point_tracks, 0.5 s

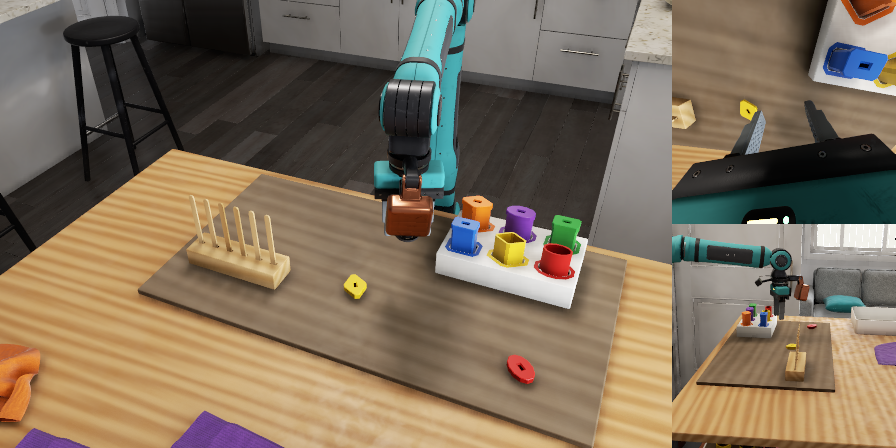R 122 6 1091, 4 81 59, 100 -1 -7, 56. Camera 1652, -4 -81 -59
0: (407.9, 166.2, 1.020)
1: (384.0, 226.4, 1.093)
2: (428.5, 226.1, 1.088)

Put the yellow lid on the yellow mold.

0: (353.4, 213.7, 1.045)
1: (333.2, 271.8, 1.112)
2: (376.1, 267.4, 1.118)
